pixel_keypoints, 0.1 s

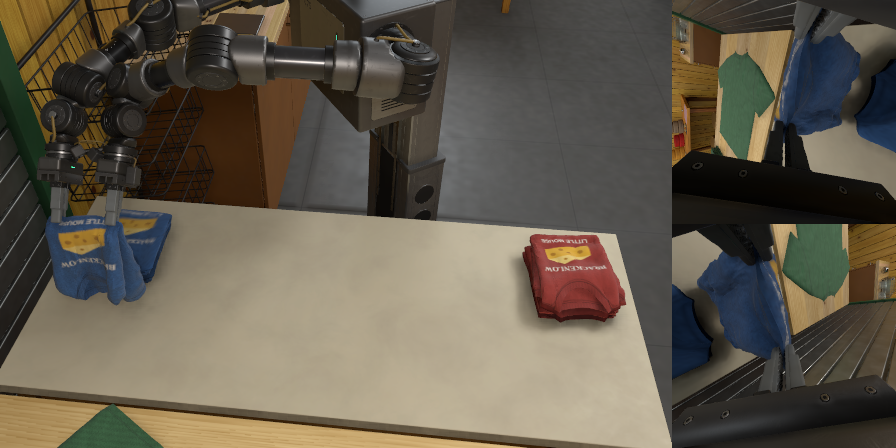R -583 -14 1405, -5 100 -2, -6 -2 -100, 6. L -467 -9 1398, -11 99 -2, 6 2 100, 5. Base. Camera 1205, 0 -72 -69

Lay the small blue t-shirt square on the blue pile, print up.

R229407506228491505224490510 L285410506281495505278494510 B500500500
